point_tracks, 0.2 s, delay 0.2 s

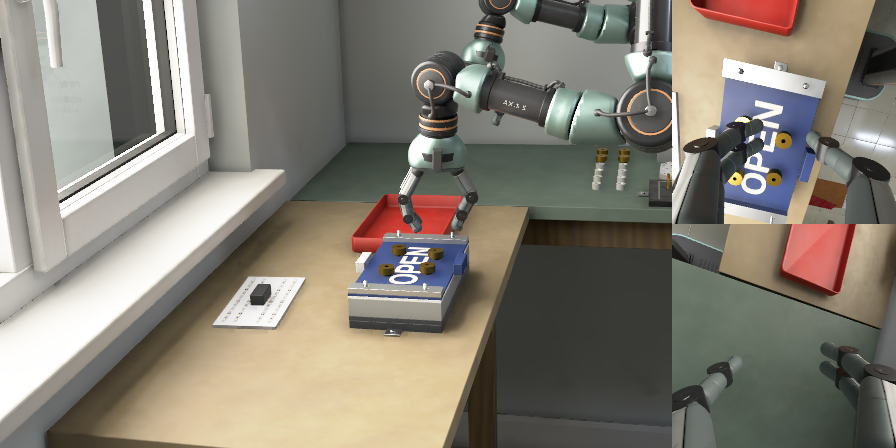R 276 -230 2298, -22 97 9, -97 -21 -10, 85, tips 0 -55 146, 12 48 147, -12 48 147. L 159 -6 1780, 2 92 40, 99 2 -10, 46, tips 0 33 146, 12 -30 147, -12 -30 147. Base. Camera 664, -5 -95 -31
0: (483.4, 53.4, 2.288)
1: (494.3, 116.7, 2.303)
2: (445.0, 105.3, 2.292)
3: (0.000, -0.055, 0.146)
4: (0.012, 0.048, 0.147)
5: (-0.012, 0.048, 0.147)
10: (436.7, 148.2, 1.733)
11: (456.2, 220.0, 1.777)
12: (414.3, 219.0, 1.784)
13: (0.000, 0.033, 0.146)
14: (0.012, -0.030, 0.147)
15: (-0.012, -0.030, 0.147)
base: (0.000, 0.000, 0.000)

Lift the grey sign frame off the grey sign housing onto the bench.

0: (491.8, 67.3, 2.241)
1: (488.3, 127.1, 2.205)
2: (450.7, 117.5, 2.263)
3: (0.000, -0.050, 0.146)
4: (0.012, 0.042, 0.147)
5: (-0.012, 0.042, 0.147)
10: (453.2, 135.0, 1.772)
11: (463.5, 187.1, 1.869)
12: (416.5, 198.1, 1.835)
13: (0.000, 0.045, 0.145)
14: (0.012, -0.043, 0.147)
15: (-0.012, -0.042, 0.147)
